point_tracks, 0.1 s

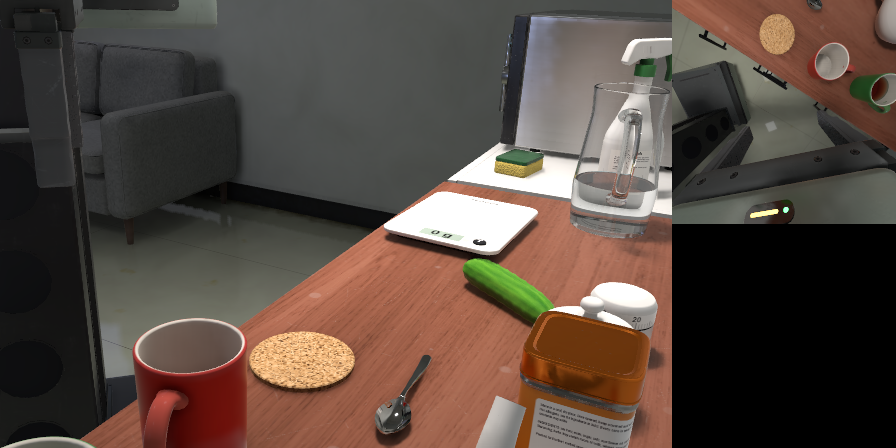R -218 -59 527, -3 94 34, 29 34 -90, 110. Camera 1141, 3 -94 -34
0: (42.5, -11.5, 0.486)
1: (66.7, 131.2, 0.585)
2: (53.7, 170.2, 0.469)

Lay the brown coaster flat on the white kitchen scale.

hold
